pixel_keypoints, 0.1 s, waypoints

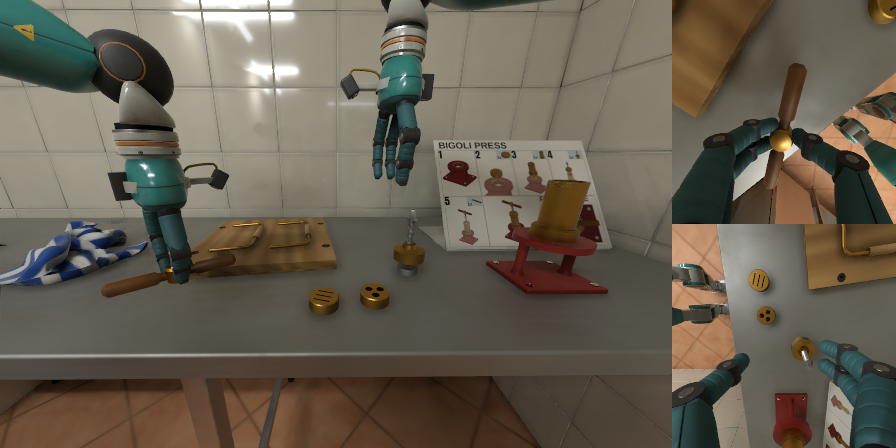R 88 -82 351, -1 96 29, -5 -29 95, 76, tips 0 -47 145, 12 46 147, -12 46 147. L -219 61 312, 0 95 30, 69 22 -69, 14, tips 0 16 145, 12 -14 146, -12 -18 146. Base. Head 0 17. Camera 228, 0 -96 -30

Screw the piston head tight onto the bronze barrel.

R581324638598440655555431605t500500500i500500500m500501500 L322434499345568516342560485t500490496i500507497m500509497 B500500500 E500500
